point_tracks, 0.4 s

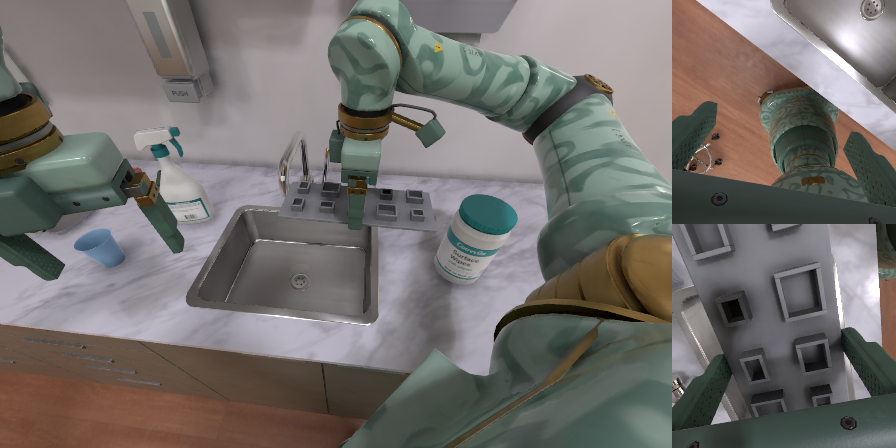R 37 -39 413, 0 70 71, -14 71 -69, 95. L -242 31 269, 0 70 71, 95 -21 21, 110. Base. Head -38 45. Camera 506, 0 -71 -71
0: (363.1, 129.9, 0.328)
1: (359.6, 179.5, 0.453)
2: (354.0, 223.7, 0.373)
10: (10.9, 151.6, 0.184)
11: (178.2, 238.5, 0.283)
12: (41.1, 266.6, 0.255)
base: (0.000, 0.000, 0.000)
head: (-0.662, 0.787)

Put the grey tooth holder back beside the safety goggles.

0: (362.7, 128.9, 0.326)
1: (359.3, 179.8, 0.449)
2: (353.9, 221.7, 0.374)
10: (9.2, 151.7, 0.183)
11: (177.5, 238.6, 0.282)
12: (40.2, 266.9, 0.255)
base: (-0.029, -0.026, -0.003)
